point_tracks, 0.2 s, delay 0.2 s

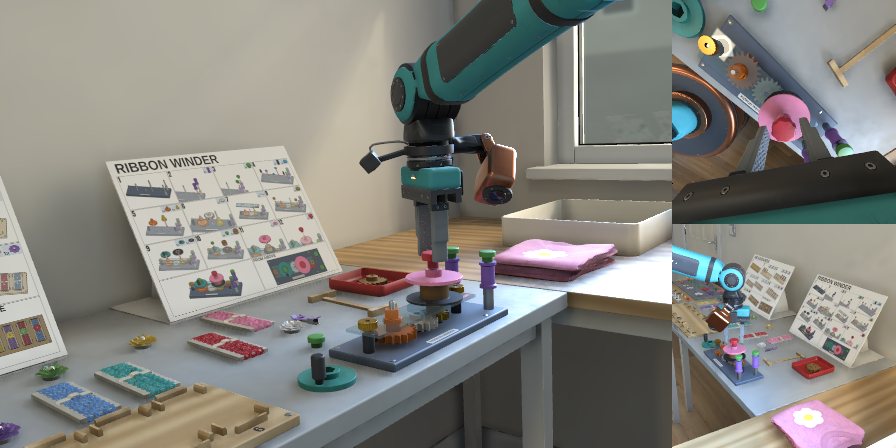R 139 38 1005, 6 99 14, -26 -12 96, 43. Camera 311, -6 -99 -15
0: (428.3, 166.1, 0.988)
1: (440.2, 252.9, 0.975)
2: (422.9, 246.0, 1.035)

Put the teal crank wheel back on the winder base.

0: (416.3, 139.5, 0.962)
1: (431.2, 228.1, 0.949)
2: (408.7, 222.8, 1.009)
